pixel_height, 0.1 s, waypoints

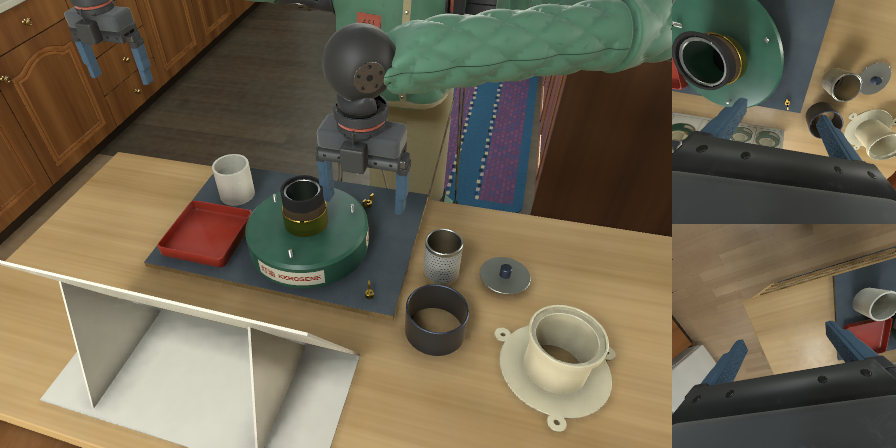R -439 439 916, 0 100 0, 94 0 -34, 110. L 11 488 576, 0 100 -1, 94 0 -34, 98. Camera 663, -4 68 73, 100 6 0

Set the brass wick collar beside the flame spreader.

R120073224500500500500 L335185175500500500500
